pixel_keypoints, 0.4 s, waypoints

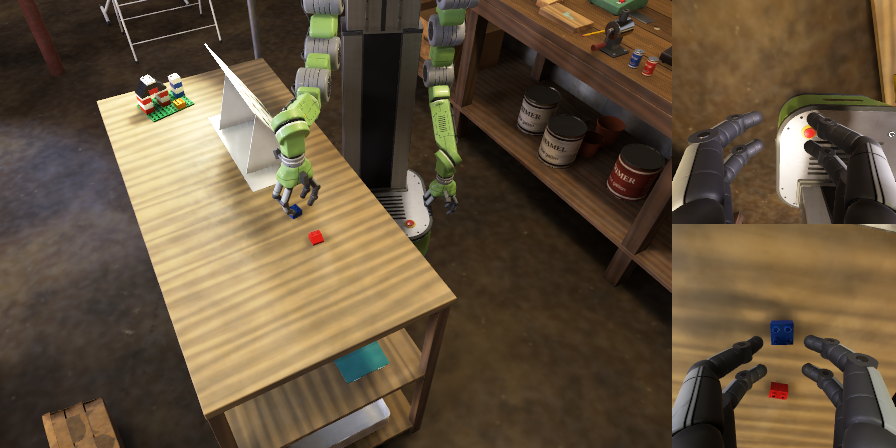R -105 -58 1439, 1 69 73, 79 -46 41, 45, tips 19 -30 146, 18 30 146, -18 29 146, -18 -29 146. L 390 -57 1993, 2 68 73, -100 5 -2, 49, tips 18 33 146, 18 -33 146, -18 -33 146, -18 33 146. Base. Camera 1865, -2 -68 -73

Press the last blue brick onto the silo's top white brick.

R459430513453485513469471511t500500500i500500500m500500500r500500500 L605441500591477500611476500t500500500i500499500m500499500r500501500 B500500500
